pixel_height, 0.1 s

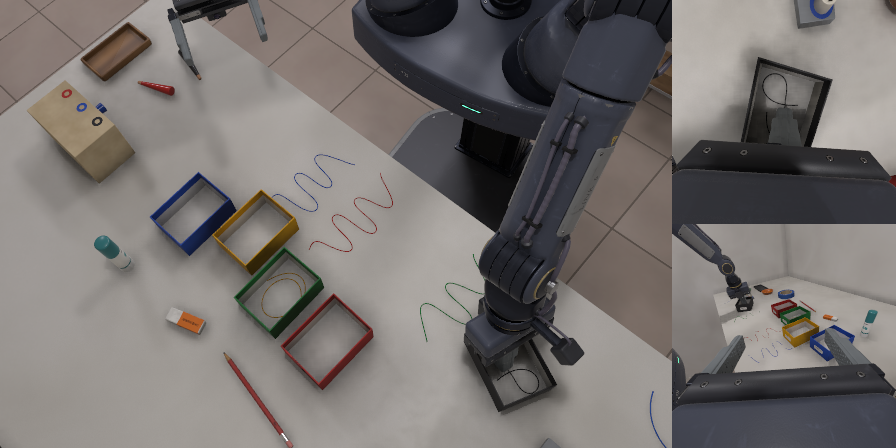R -241 696 647, 30 20 -93, -95 2 -30, 110. L 155 866 185, 4 96 -28, -85 -11 -51, 0. Camera 886, -9 90 43, 100 10 0

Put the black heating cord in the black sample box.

R224043191500500500500 L503360021500500500514
